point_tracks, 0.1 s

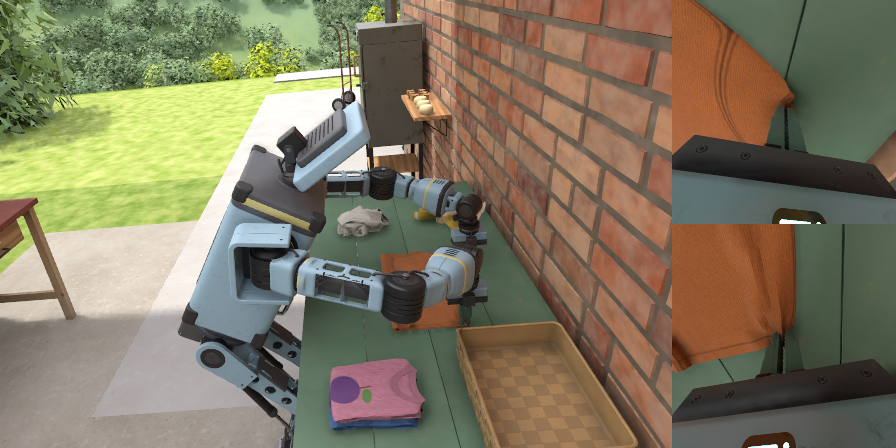R 374 277 1435, 9 89 44, 100 -8 -3, 5. L 458 129 1713, 10 89 45, 99 -10 -2, 2. Base. Camera 1717, -9 -89 -45
0: (465.1, 284.1, 1.382)
1: (459.5, 319.0, 1.435)
2: (468.3, 318.3, 1.435)
10: (467.8, 229.7, 1.659)
11: (470.4, 259.9, 1.713)
12: (464.0, 260.6, 1.713)
base: (0.000, 0.000, 0.000)

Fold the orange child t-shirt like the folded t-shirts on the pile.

0: (464.5, 285.7, 1.383)
1: (458.6, 320.7, 1.437)
2: (467.8, 320.0, 1.436)
10: (467.8, 231.0, 1.662)
11: (470.4, 261.1, 1.715)
12: (463.3, 261.8, 1.716)
